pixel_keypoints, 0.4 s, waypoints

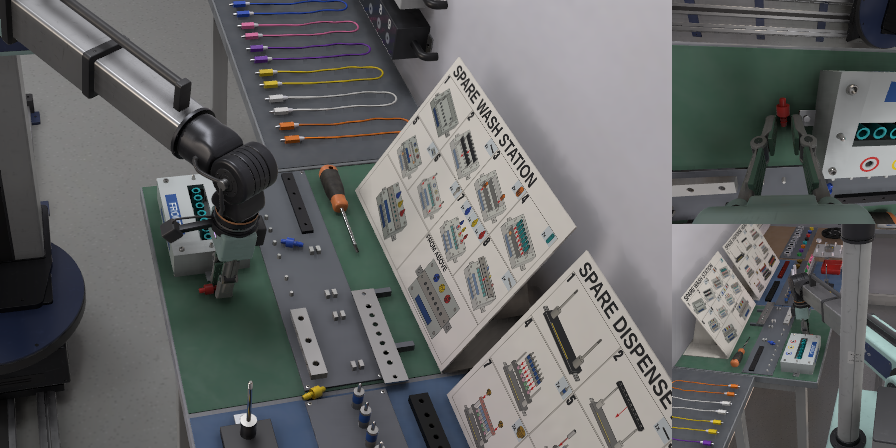R -175 89 1565, -21 70 68, -31 -71 64, 18. Base. Camera 1137, 9 -74 -66

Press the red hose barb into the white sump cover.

R397503500388594503384577497 B500500500
